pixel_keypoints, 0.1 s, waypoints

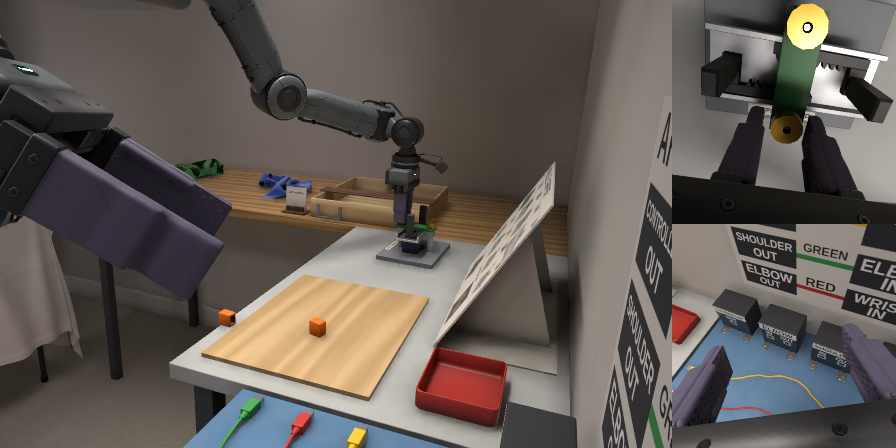R -74 4 279, 82 53 24, 15 20 -97, 94. L 166 -20 1325, -3 96 27, -44 23 -87, 34. Base. Camera 1263, 3 -96 -28

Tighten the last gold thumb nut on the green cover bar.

R143314500 L568416498564491497566482500 B500500500
